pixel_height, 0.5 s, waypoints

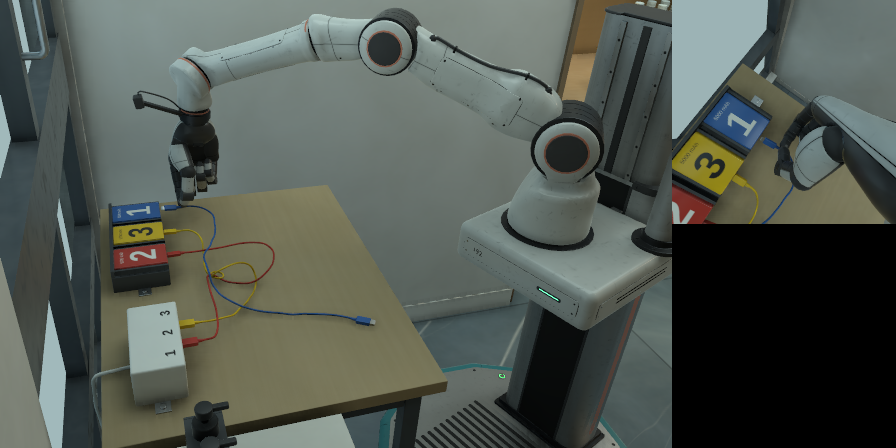R -298 728 1239, 10 81 -57, -28 58 77, 0, tips 24 58 155, 26 74 157, 10 64 88, -14 62 79, -32 60 72. Base. Camera 773, 2 52 85, 100 -4 0

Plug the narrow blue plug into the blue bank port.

R178207046504500493500t503521488i505481487m500500500r500500500l501500500 B500500500
